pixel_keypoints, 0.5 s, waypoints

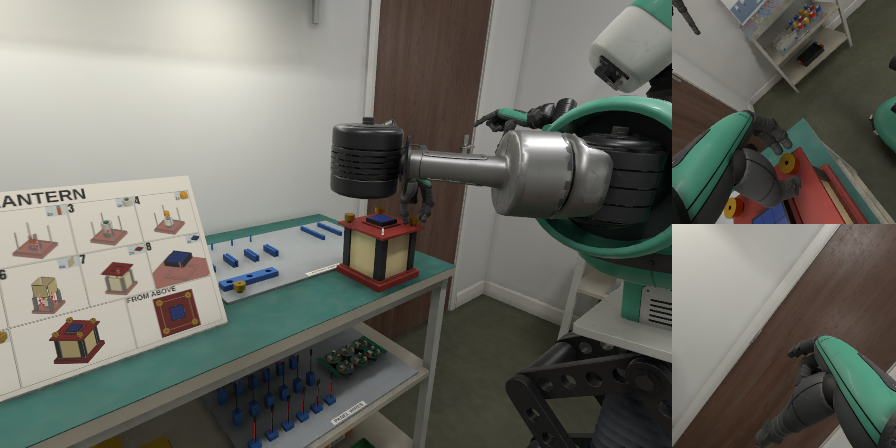R 477 -273 1206, -43 56 71, -44 -82 37, 72, tips 16 -12 123, 15 106 123, 6 44 74, -10 40 66, -21 39 59. L 189 -16 929, -3 95 31, -82 15 -55, 36, tips 15 -21 124, 24 -72 125, 6 -72 125, -10 -40 66, -21 -39 59. Base. Camera 416, 4 -95 -30

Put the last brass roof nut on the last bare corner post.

R678326500657383502642356499t500500500m500500500l500500500 L576398486563475480579469492t500500500i500499500m500499500r500500500l500500500 B500500500
